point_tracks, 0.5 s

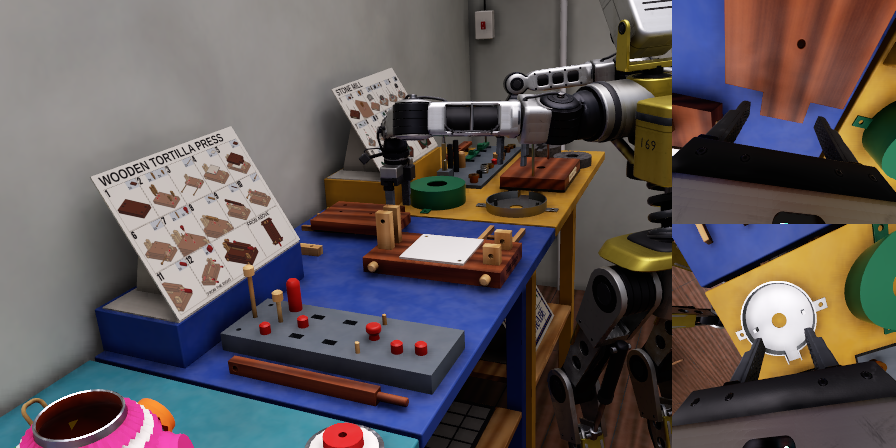R 484 -173 1933, 0 98 22, -80 -13 59, 56. L 167 -46 1852, 9 94 33, 46 -33 82, 90. Base. Camera 643, -9 -94 -33
0: (513.1, 115.9, 1.907)
1: (524.1, 161.0, 1.911)
2: (497.9, 158.9, 1.955)
10: (395.5, 161.4, 1.813)
11: (406.1, 199.2, 1.897)
12: (389.9, 212.2, 1.807)
base: (0.000, 0.000, 0.000)

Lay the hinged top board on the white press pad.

0: (513.1, 115.9, 1.907)
1: (524.1, 161.0, 1.910)
2: (497.9, 158.9, 1.955)
10: (410.9, 132.1, 1.840)
11: (421.7, 166.9, 1.934)
12: (402.3, 181.9, 1.855)
